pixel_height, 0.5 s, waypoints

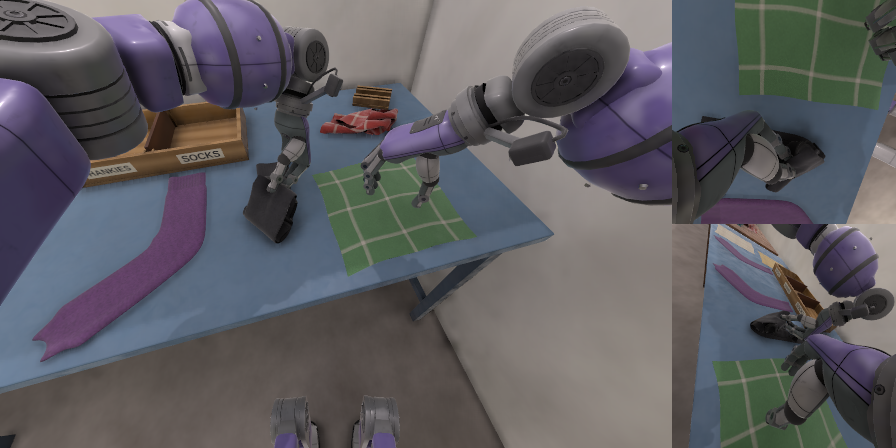R 97 272 261, 0 100 0, -90 0 43, 62, tips 15 9 124, 21 86 125, 4 86 125, -13 86 121. L -113 306 307, -47 40 -79, -20 -91 -35, 2, tips 16 -34 126, 22 -51 126, 4 -51 126, -13 -47 121. Base. Head 0 54. Camera 375, 0 81 59, 100 0 0

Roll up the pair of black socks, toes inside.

R393192102500500500499t500500500i499500500m500500500r500501500 L283187054506496497498t502475491i497514494m500507497r500500500 B500500500 E500500
